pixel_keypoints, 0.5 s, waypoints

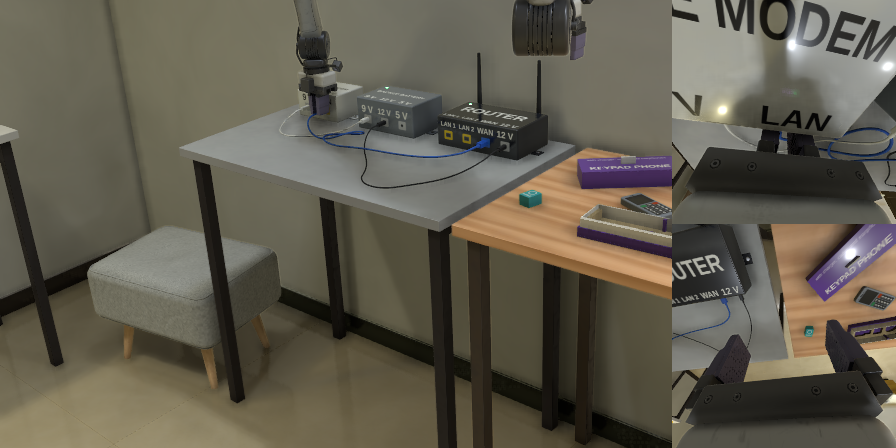R 456 -363 1892, 8 91 40, 73 22 -65, 94. L -44 -310 2435, 7 92 39, 72 22 -66, 13. Base. Camera 741, -8 -91 -40

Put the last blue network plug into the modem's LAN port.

R717153501693235501741243501 L483258504490324506485322503 B500500500
